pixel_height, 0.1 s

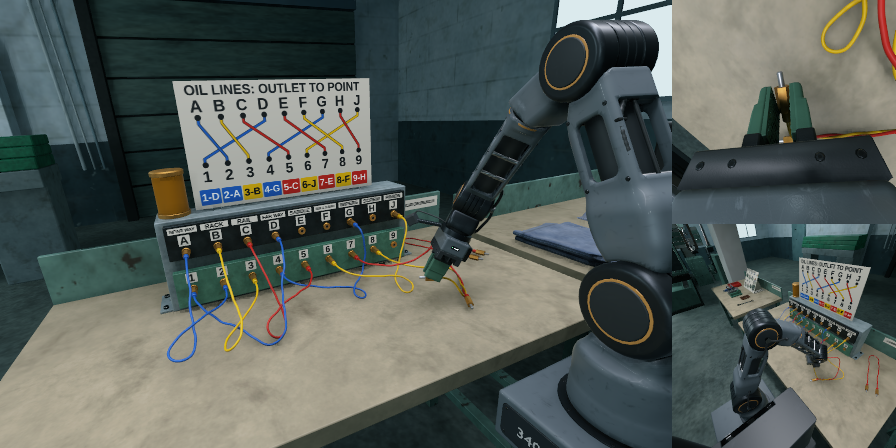R 210 366 732, -42 91 4, 12 1 99, 15. Base. Camera 452, -2 30 95, 100 5 0

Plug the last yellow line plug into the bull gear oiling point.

R425248144500518500485 B500500500
